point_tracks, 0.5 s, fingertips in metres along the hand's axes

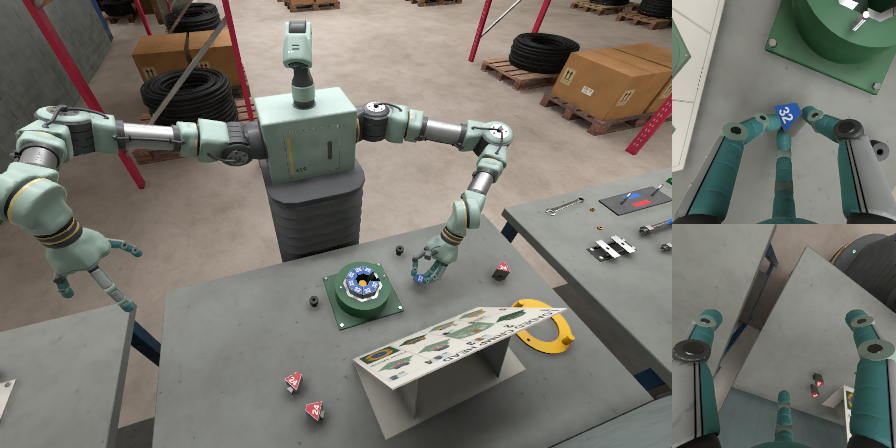R -478 124 638, 0 68 73, 95 -22 20, 142, tips 0 -82 147, 71 41 147, -71 41 147. L 279 163 940, -32 80 52, -90 -43 11, 21, tips 0 32 151, 11 -5 146, -10 -6 147. Base. Camera 1702, 0 -69 -73
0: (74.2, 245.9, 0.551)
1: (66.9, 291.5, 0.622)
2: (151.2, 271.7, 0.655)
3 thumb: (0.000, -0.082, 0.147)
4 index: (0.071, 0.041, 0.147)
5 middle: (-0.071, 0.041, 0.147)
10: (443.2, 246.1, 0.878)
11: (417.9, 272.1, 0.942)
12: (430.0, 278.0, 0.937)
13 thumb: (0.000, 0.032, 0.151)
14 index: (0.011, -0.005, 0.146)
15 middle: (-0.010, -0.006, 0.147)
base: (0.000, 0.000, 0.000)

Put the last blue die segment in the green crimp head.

0: (74.4, 245.7, 0.551)
1: (67.0, 291.4, 0.622)
2: (151.3, 271.6, 0.655)
10: (445.9, 241.8, 0.936)
11: (421.2, 271.5, 0.950)
12: (428.4, 276.2, 0.941)
13 thumb: (0.000, 0.018, 0.149)
14 index: (0.011, 0.003, 0.144)
15 middle: (-0.009, 0.005, 0.144)
